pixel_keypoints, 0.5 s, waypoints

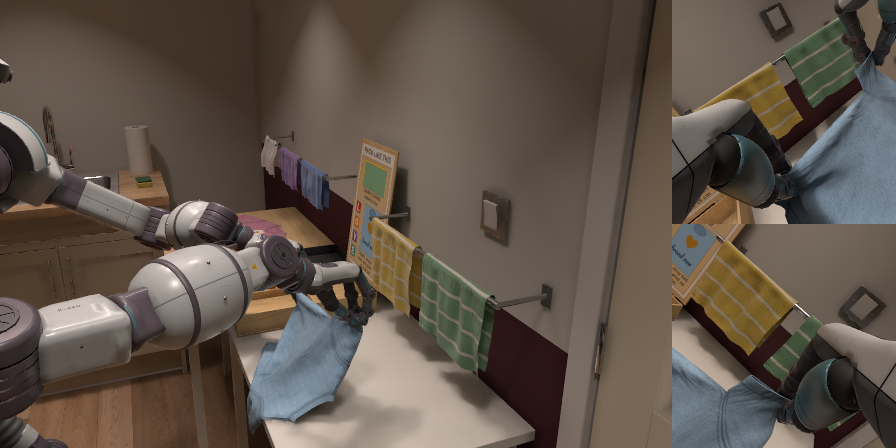R 36 188 1148, 37 83 41, 74 -53 41, 0, tips 16 51 153, 27 65 155, 6 67 155. L -90 160 1366, 39 89 26, -92 37 9, 0, tips 21 -49 154, 29 -67 156, 6 -63 154. Base. Camera 1543, -1 -95 -31

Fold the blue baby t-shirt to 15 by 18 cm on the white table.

R510583518531653519538644518t510531487i501478490m501488494 L452544512472607513480602513t504467486i500524490m501509495 B500500500
